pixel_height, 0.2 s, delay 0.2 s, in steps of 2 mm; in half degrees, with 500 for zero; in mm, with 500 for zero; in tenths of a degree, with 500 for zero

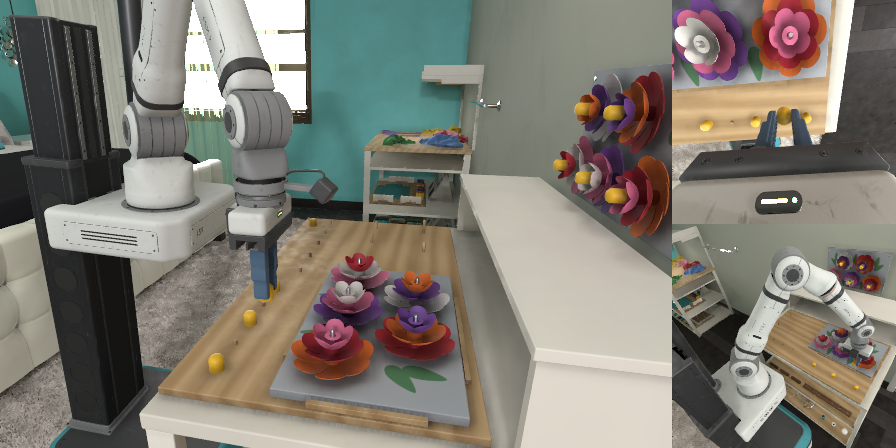R -97 263 516, -1 100 0, -20 0 -98, 19. Base. Camera 1148, 0 32 95, 100 -1 0

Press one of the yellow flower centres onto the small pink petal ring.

R321299440500500499489 B500500500
